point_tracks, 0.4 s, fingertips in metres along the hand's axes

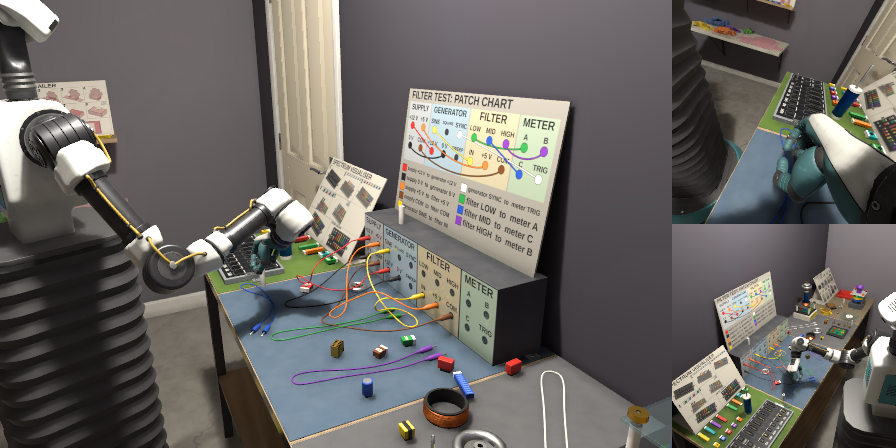R -219 127 1351, -38 90 22, -34 -35 88, 3, tips 18 34 106, 18 60 108, 6 43 74, -10 40 66, -21 39 60. Base. Camera 637, -3 -95 -32
0: (268.5, 230.1, 1.325)
1: (253.7, 272.5, 1.340)
2: (252.0, 268.7, 1.361)
3 thumb: (0.018, 0.034, 0.106)
4 index: (0.018, 0.060, 0.108)
5 middle: (0.006, 0.043, 0.074)
6 ring: (-0.010, 0.040, 0.066)
7 little: (-0.021, 0.039, 0.060)
base: (0.000, 0.000, 0.000)

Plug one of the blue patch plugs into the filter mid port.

0: (268.5, 230.1, 1.324)
1: (253.7, 272.5, 1.340)
2: (252.0, 268.8, 1.360)
5 middle: (0.006, 0.044, 0.075)
base: (-0.034, -0.064, 0.130)
